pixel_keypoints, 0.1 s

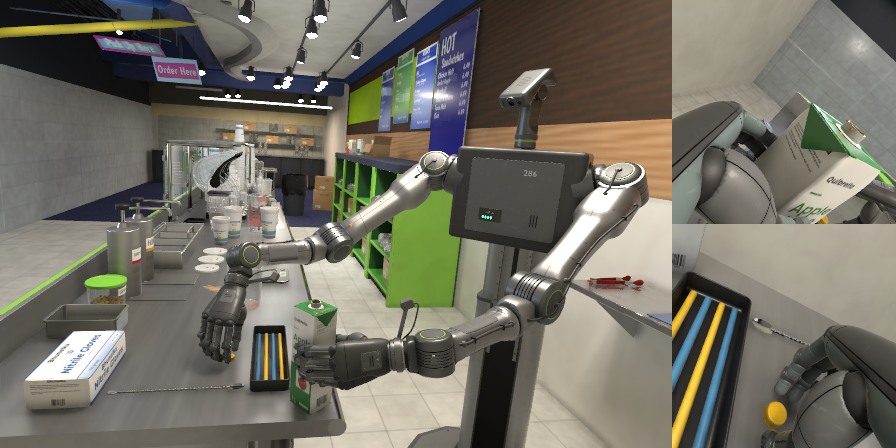R -270 324 1041, -7 98 19, -18 17 -97, 39, tips 18 28 148, 25 84 150, 5 85 149, -14 85 145, -33 88 130. L -43 256 864, -70 7 71, 70 -9 71, 61, tips 18 -17 148, 25 -95 149, 5 -96 149, -15 -96 145, -33 -106 130. Camera 559, 6 -98 -19

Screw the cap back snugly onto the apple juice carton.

R395625501400682505389701498t500499500i500500500m500500500r500500500l500500500 L520692500490672494467686506t503463492i500520497m500512498r500504500l500499500
